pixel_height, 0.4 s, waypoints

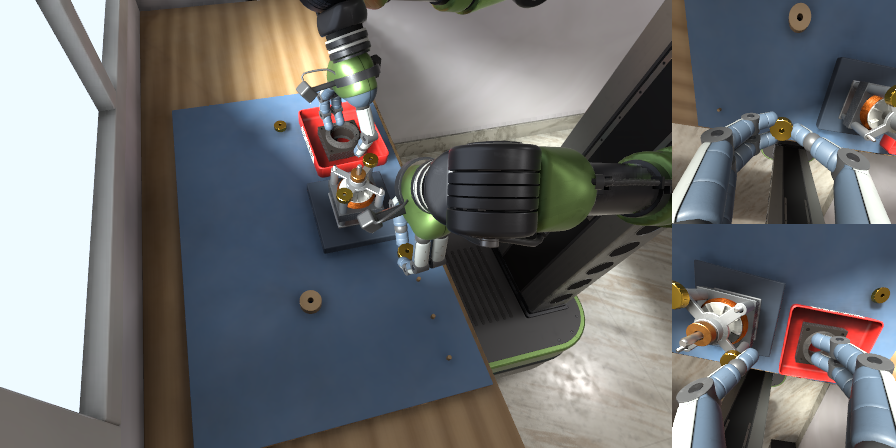R 41 512 504, 0 100 -1, -54 1 84, 58, tips 0 -37 146, 12 38 147, -12 38 147. L 120 501 281, 0 100 0, -33 0 94, 12, tips 0 15 144, 12 -15 146, -12 -14 145. Base. Camera 637, 4 84 54, 100 -4 0

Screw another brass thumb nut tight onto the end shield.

R365142125500500500502t500498500i500500500m500500500 L408247137500500500488t500477489i500522490m500523488 B500500500
